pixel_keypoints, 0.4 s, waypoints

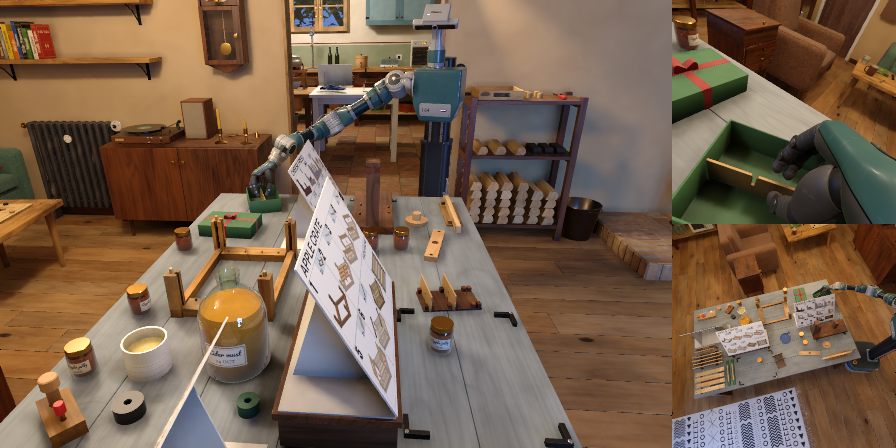R -298 -123 1810, 4 100 4, -98 4 -20, 19, tips 15 30 124, 23 64 126, 6 64 125, -10 40 62, -21 39 56. Base. Camera 656, -1 -92 -40

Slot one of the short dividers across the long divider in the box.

R425404497432448497419449496t500500500i501500500m500500500r500500504l500500503 B500500500
